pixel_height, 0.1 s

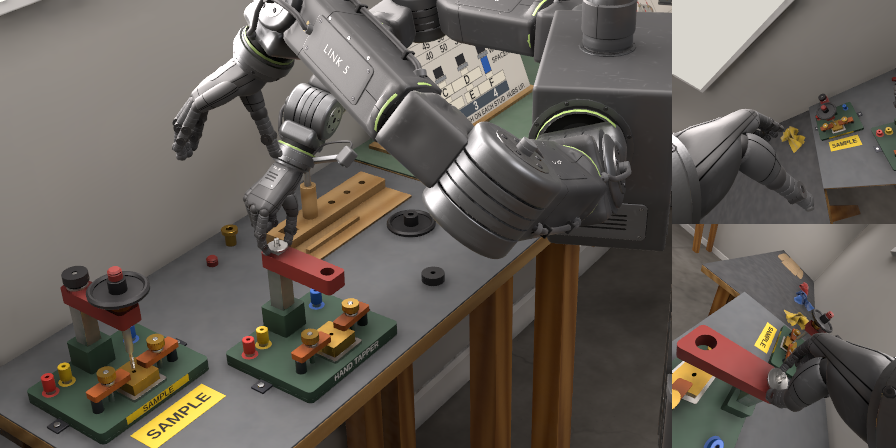R -145 843 1414, -3 100 -3, -73 -4 -68, 16, tips 14 19 105, 13 58 105, 5 38 53, -9 36 47, -19 35 43. L -152 538 1117, 0 100 0, 97 0 -26, 81, tips 13 10 103, 18 -89 104, 3 -90 105, -11 -90 102, -24 -88 86. Base. Camera 1010, -3 50 87, 100 7 0

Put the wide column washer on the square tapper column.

R275243167500500500485t500509498i501491498m500500500r500500500l500500500 L231146472 B500500500
